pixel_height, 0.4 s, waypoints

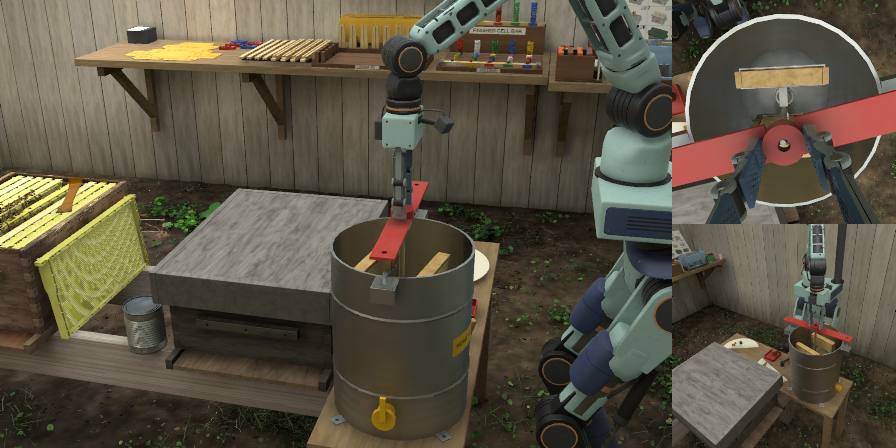R 115 553 1357, 0 100 0, -26 0 -97, 43. Base. Camera 1000, -1 40 92, 100 2 0

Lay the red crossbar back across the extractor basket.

R401214423500501501491 B499500500
